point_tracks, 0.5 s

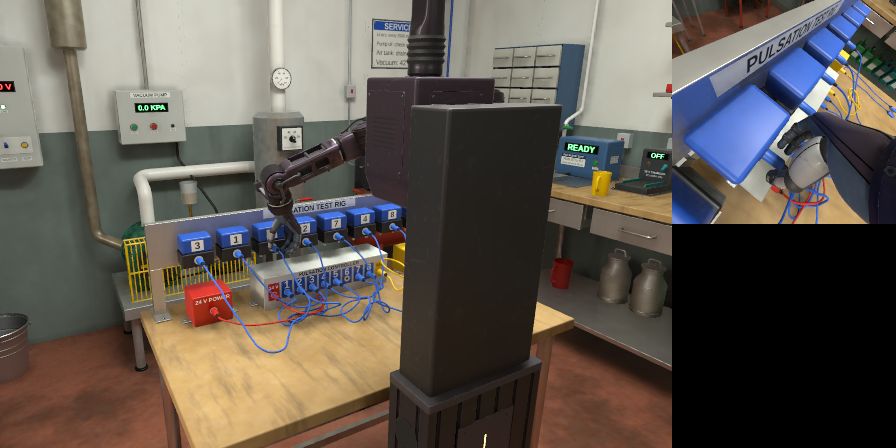R -156 62 1302, -41 89 20, 75 20 63, 30, tips 12 18 105, 18 61 105, 3 60 105, -11 59 102, -23 61 92. Base. Camera 1414, 0 -96 -28
0: (294.6, 205.9, 1.278)
1: (269.2, 244.3, 1.287)
2: (284.5, 247.6, 1.318)
3: (0.012, 0.018, 0.105)
4: (0.018, 0.061, 0.105)
5: (0.003, 0.060, 0.105)
6: (-0.011, 0.059, 0.102)
7: (-0.023, 0.061, 0.092)
base: (0.000, 0.000, 0.000)

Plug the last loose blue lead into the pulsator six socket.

0: (297.6, 202.8, 1.268)
1: (272.3, 241.6, 1.277)
2: (287.2, 244.9, 1.308)
3: (0.013, 0.019, 0.105)
4: (0.018, 0.060, 0.105)
7: (-0.023, 0.062, 0.092)
